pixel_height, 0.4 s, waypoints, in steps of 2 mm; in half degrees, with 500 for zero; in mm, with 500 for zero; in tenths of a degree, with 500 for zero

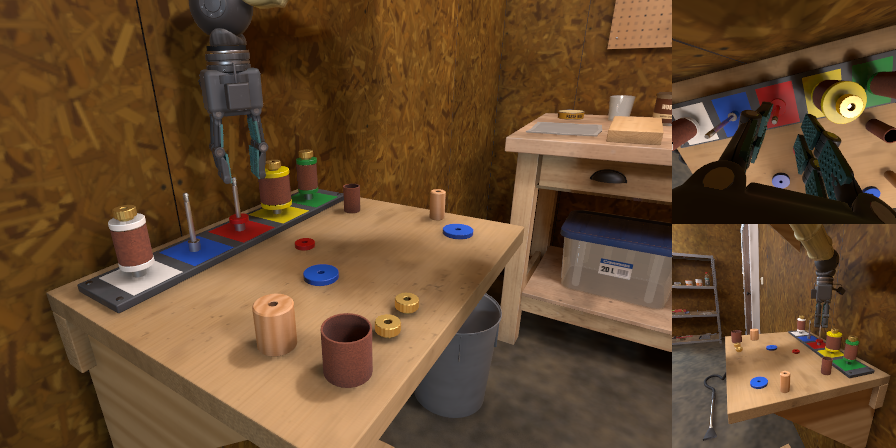R -160 166 676, -1 100 1, 91 1 41, 41. Base. Camera 1165, -2 37 93, 100 4 0

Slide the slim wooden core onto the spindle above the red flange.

R294141516500500500500 B500500500
